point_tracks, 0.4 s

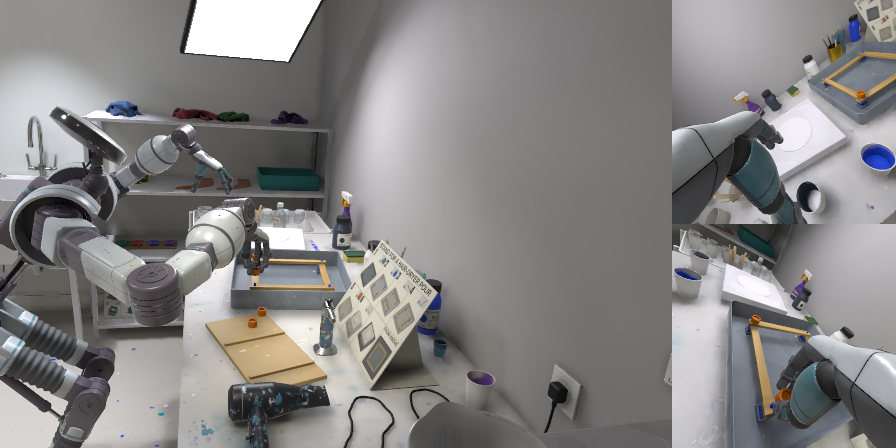R -275 146 1760, -7 96 28, 49 -21 85, 18, tips 21 38 153, 30 75 155, 6 78 155. L -535 -146 2245, -7 96 28, -99 -4 -13, 119, tips 21 14 152, 30 -130 154, 6 -130 154. Base. Camera 1560, 8 -96 -27
0: (254.2, 232.6, 1.727)
1: (249.5, 268.3, 1.744)
2: (256.6, 265.1, 1.776)
3: (0.021, 0.038, 0.153)
4: (0.030, 0.075, 0.155)
5: (0.006, 0.078, 0.155)
10: (210.1, 161.2, 2.212)
11: (193.2, 188.1, 2.236)
12: (226.4, 189.7, 2.255)
13: (0.021, 0.014, 0.152)
14: (0.030, -0.130, 0.154)
15: (0.006, -0.130, 0.154)
base: (0.000, 0.000, 0.000)

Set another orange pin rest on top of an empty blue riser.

0: (257.7, 240.4, 1.731)
1: (251.3, 274.4, 1.758)
2: (255.6, 272.5, 1.778)
3: (0.022, 0.052, 0.149)
4: (0.030, 0.068, 0.153)
5: (0.006, 0.072, 0.152)
10: (210.1, 161.1, 2.212)
11: (193.2, 188.1, 2.236)
12: (226.4, 189.6, 2.254)
